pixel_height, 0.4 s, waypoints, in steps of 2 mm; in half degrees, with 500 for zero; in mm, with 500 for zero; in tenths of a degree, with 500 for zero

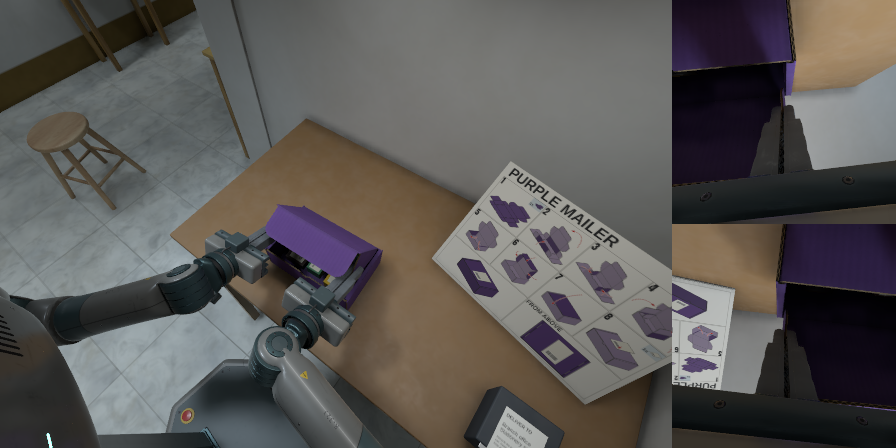R 23 642 284, 52 44 73, -81 -3 59, 2. L -150 644 402, 48 44 76, -85 3 52, 2. Base. Camera 1568, -2 84 53, 100 3 0

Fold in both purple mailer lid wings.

R352281449523501484498 L278236449523501484498 B500500500
